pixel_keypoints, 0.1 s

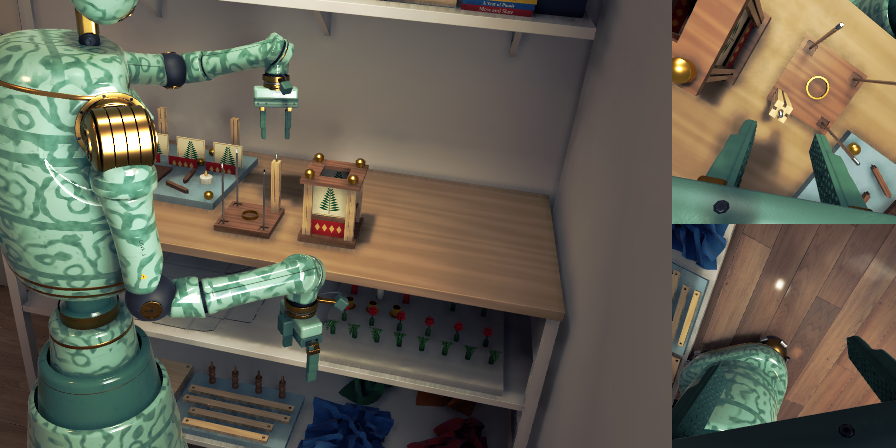R -78 282 1392, -6 88 47, 46 44 -77, 110. L -158 -235 1720, -4 94 34, -99 1 -16, 50. Base. Camera 1625, 6 -88 -47

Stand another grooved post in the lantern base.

R464628500 L436284501425355498450353504 B500500500
